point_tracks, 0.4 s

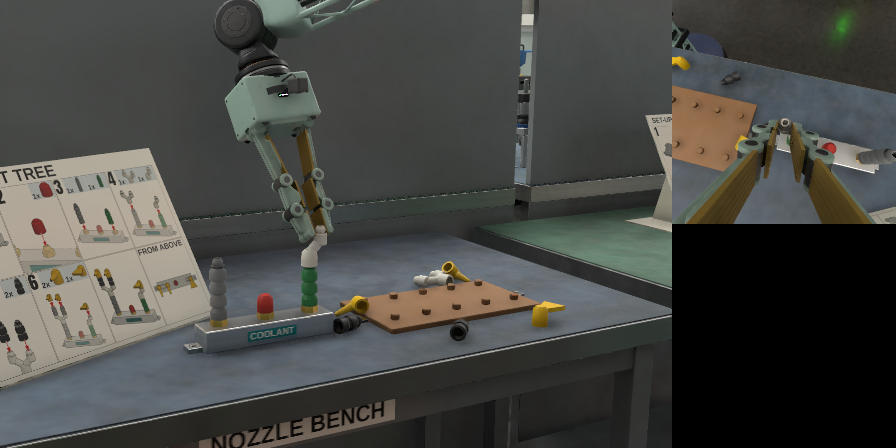R -36 0 1436, 32 93 -19, -82 17 -55, 20. Base. Camera 1263, 1 -98 -21
0: (287.5, 152.0, 1.459)
1: (322.1, 220.6, 1.447)
2: (301.0, 224.9, 1.425)
base: (0.000, 0.000, 0.000)

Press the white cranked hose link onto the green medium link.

0: (288.8, 164.1, 1.454)
1: (318.6, 234.5, 1.443)
2: (307.8, 237.1, 1.432)
